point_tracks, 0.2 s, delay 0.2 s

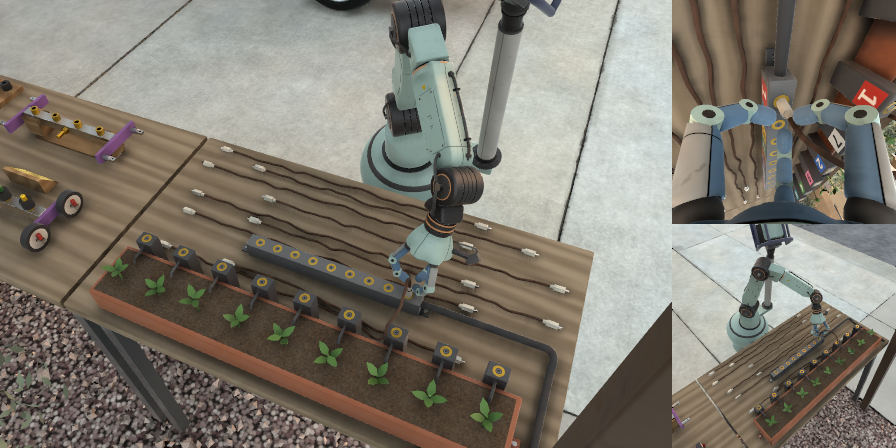R 163 127 1163, -25 79 56, -72 24 -65, 21, tips 0 -18 132, 16 10 132, -16 10 133. Base. Camera 1908, -3 -64 -77
0: (431.4, 239.2, 1.095)
1: (417.6, 279.9, 1.176)
2: (405.7, 285.9, 1.150)
3: (0.000, -0.018, 0.132)
4: (0.016, 0.010, 0.132)
5: (-0.016, 0.010, 0.133)
base: (0.000, 0.000, 0.000)

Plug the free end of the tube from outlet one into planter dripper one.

0: (434.1, 234.1, 1.088)
1: (420.7, 274.9, 1.171)
2: (407.3, 281.6, 1.141)
3: (0.000, -0.021, 0.132)
4: (0.018, 0.011, 0.132)
5: (-0.017, 0.010, 0.133)
